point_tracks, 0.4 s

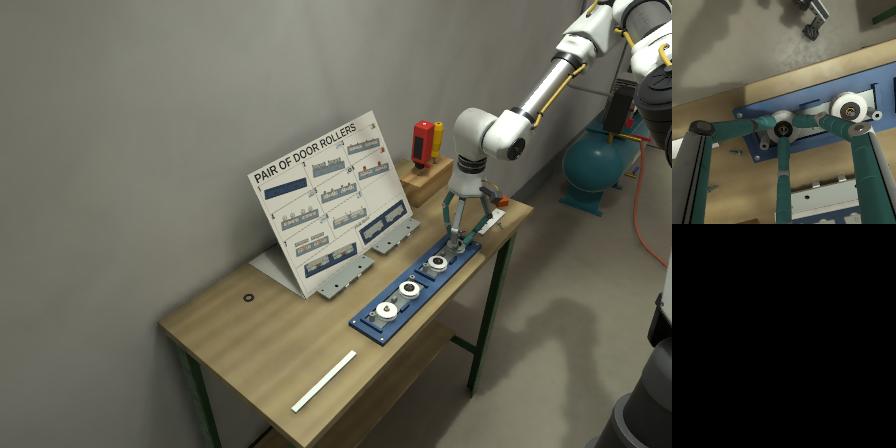R 293 40 1208, 1 80 60, -100 4 -3, 22, tips 0 -18 199, 15 9 199, -15 8 200. Base. Camera 801, -1 -80 -60
0: (464.4, 198.2, 1.137)
1: (466.2, 239.5, 1.209)
2: (448.6, 240.1, 1.208)
3: (0.000, -0.018, 0.199)
4: (0.015, 0.009, 0.199)
5: (-0.015, 0.008, 0.200)
base: (0.000, 0.000, 0.000)

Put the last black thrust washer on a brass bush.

0: (464.8, 196.0, 1.133)
1: (466.5, 237.5, 1.206)
2: (448.8, 238.1, 1.204)
4: (0.016, 0.009, 0.199)
